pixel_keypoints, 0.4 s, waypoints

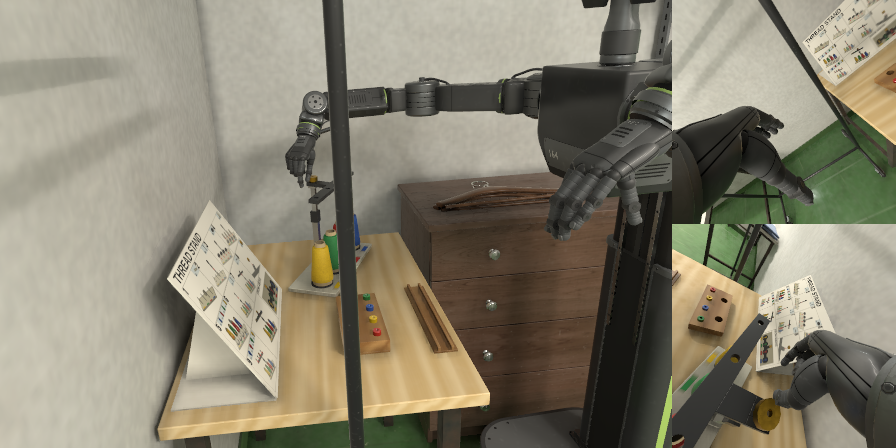R -78 -114 1269, 6 93 35, -44 34 -83, 19, tips 4 19 103, 13 65 105, 5 36 62, -8 34 55, -18 33 50. L 295 -3 552, 6 93 35, 99 -11 11, 81, tips 13 10 103, 18 -89 104, 3 -90 105, -11 -90 102, -24 -88 86. Base. Camera 605, -6 -93 -35

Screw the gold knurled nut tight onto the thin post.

R463365505470429508462436503t506493501i500500500m500500499r500500500l500500500 L772335500 B500500500
